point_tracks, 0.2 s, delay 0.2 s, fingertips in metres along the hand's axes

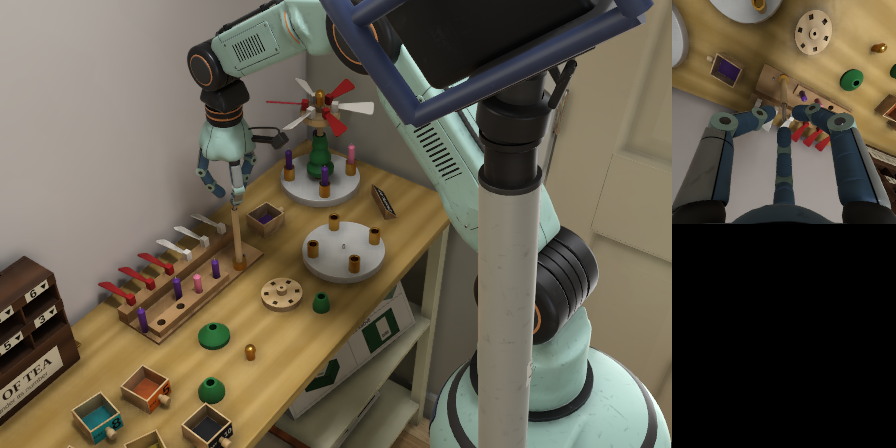R -181 -57 1358, -1 76 65, -62 51 -60, 23, tips 0 -20 146, 17 10 147, -17 10 147. Base. Camera 1815, 1 -76 -65
0: (225.3, 132.3, 1.280)
1: (239.3, 184.2, 1.371)
2: (222.0, 196.1, 1.345)
3 thumb: (0.000, -0.020, 0.146)
4 index: (0.017, 0.010, 0.147)
5 middle: (-0.017, 0.010, 0.147)
base: (0.000, 0.000, 0.000)

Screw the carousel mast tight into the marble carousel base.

0: (228.3, 159.0, 1.316)
1: (241.9, 207.8, 1.407)
2: (224.9, 220.0, 1.380)
